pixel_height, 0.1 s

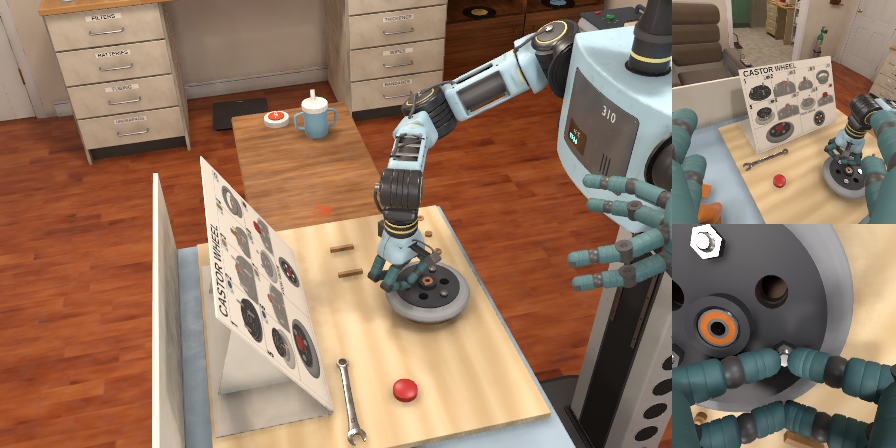R 82 886 939, 1 100 0, -76 0 -65, 3, tips 19 -9 109, 19 10 109, -19 4 107, -19 -5 106. L 268 496 606, -88 27 38, 37 -11 92, 112, tips 19 66 131, 19 -66 131, -19 -66 131, -19 66 131. Base. Camera 942, -3 62 79, 100 4 0

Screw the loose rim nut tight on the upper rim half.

R399283055500513500497t500517485i500477476m500482480r500518481 L588229445500500500500 B500500500
